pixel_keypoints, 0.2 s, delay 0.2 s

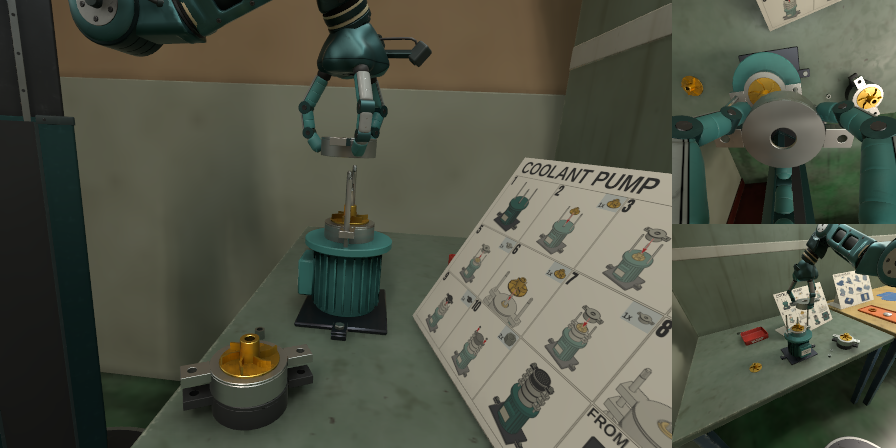R 18 -116 549, -4 97 24, -70 14 -70, 73, tips 0 -45 152, 39 22 152, -39 22 152. Base. Camera 287, 5 -97 -23

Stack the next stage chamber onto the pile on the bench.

R488248305514409288452407344t500517496i478488494m521488494 B500500500
